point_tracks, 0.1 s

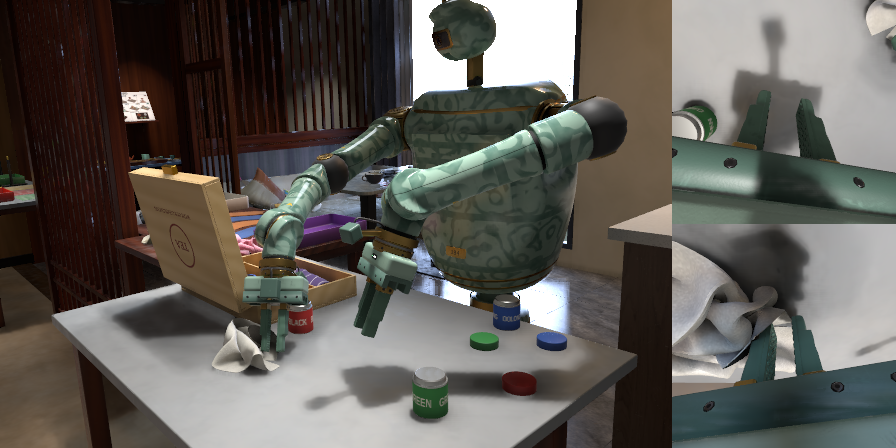R -112 216 1002, -3 96 -27, 98 -3 -20, 17. L 46 157 875, -32 94 8, -29 -18 94, 27. Base. Camera 437, -5 -98 -21
0: (275.9, 277.6, 1.035)
1: (262.2, 343.8, 1.006)
2: (282.0, 344.2, 0.999)
10: (390.2, 251.3, 0.865)
11: (359.9, 318.6, 0.897)
12: (370.0, 328.9, 0.853)
base: (0.000, 0.000, 0.000)

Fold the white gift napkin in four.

0: (275.9, 277.4, 1.036)
1: (260.5, 343.4, 1.007)
2: (283.0, 343.9, 0.999)
10: (390.2, 251.3, 0.866)
11: (359.9, 318.6, 0.897)
12: (370.0, 328.9, 0.853)
